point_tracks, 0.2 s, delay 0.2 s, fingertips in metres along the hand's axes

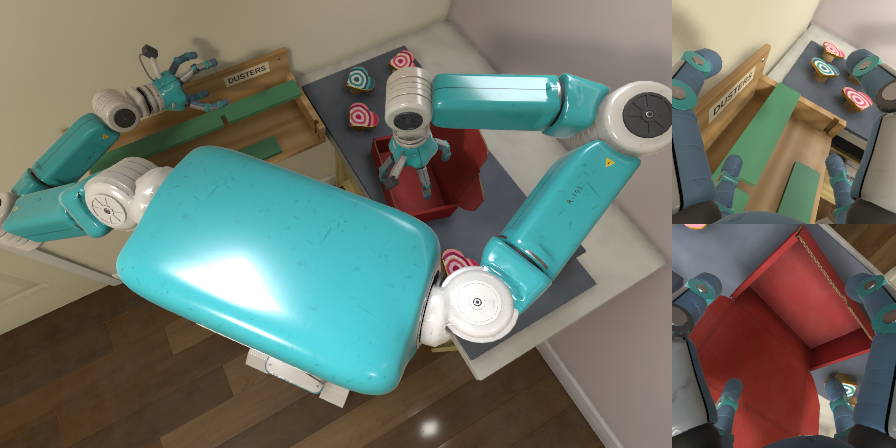R 159 -112 695, 25 32 92, -29 -88 38, 111, tips 0 -63 123, 62 0 123, 0 62 123, -62 0 123. L -304 -344 817, 70 -51 50, 47 -21 -86, 112, tips 0 62 123, 63 0 123, 0 -63 123, -62 0 123. Base. Camera 830, 1 -37 -93
0: (410.9, 135.0, 0.585)
1: (426.3, 195.2, 0.670)
2: (402.1, 141.9, 0.720)
3 thumb: (0.000, -0.063, 0.123)
4 index: (0.062, 0.000, 0.123)
5 middle: (0.000, 0.062, 0.123)
6 ring: (-0.062, 0.000, 0.123)
10: (159.1, 94.9, 0.756)
11: (211.7, 61.6, 0.760)
12: (203.4, 93.3, 0.873)
13 thumb: (0.000, 0.062, 0.123)
14 index: (0.063, 0.000, 0.123)
15 middle: (0.000, -0.063, 0.123)
16 ring: (-0.062, 0.000, 0.123)
base: (0.000, 0.000, 0.000)

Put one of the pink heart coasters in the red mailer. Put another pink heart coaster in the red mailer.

0: (411.1, 135.0, 0.585)
1: (426.5, 195.3, 0.670)
2: (402.2, 141.9, 0.720)
3 thumb: (0.000, -0.062, 0.123)
10: (159.2, 94.8, 0.756)
11: (211.8, 61.4, 0.760)
12: (203.5, 93.3, 0.873)
13 thumb: (0.000, 0.063, 0.123)
16 ring: (-0.063, 0.000, 0.123)
base: (-0.006, 0.008, -0.233)
